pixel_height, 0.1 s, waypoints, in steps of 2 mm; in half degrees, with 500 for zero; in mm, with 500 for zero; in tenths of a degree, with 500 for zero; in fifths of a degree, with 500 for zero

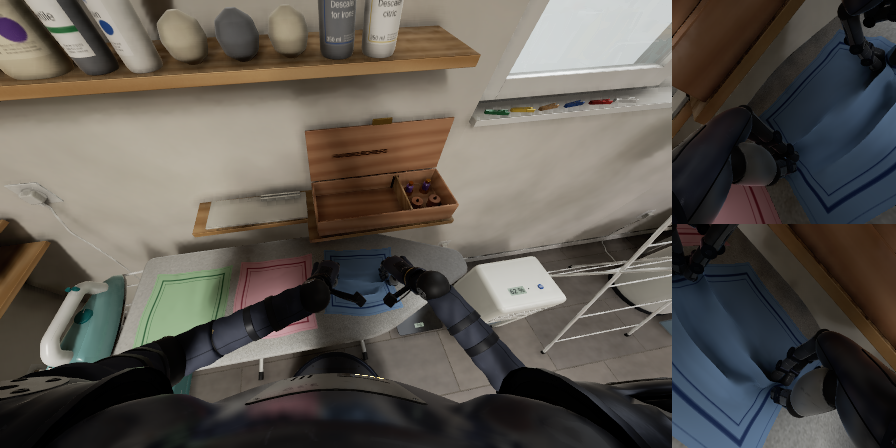R 167 707 285, -2 100 4, -42 -4 91, 6, tips 15 36 125, 23 56 126, 6 58 125, -10 40 63, -22 40 57. L -13 694 266, 0 100 2, -20 2 -98, 0, tips 15 -41 125, 24 -48 125, 6 -47 126, -10 -41 59, -21 -40 53. Base. Head 0 54. Camera 1602, 0 81 58, 100 0 0

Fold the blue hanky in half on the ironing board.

R386278447500500500508t500495499i500505499m500503500r500500501l500500502 L331280459t500500499i501495501m500494500r500500504l500501504 B500500500 E502498
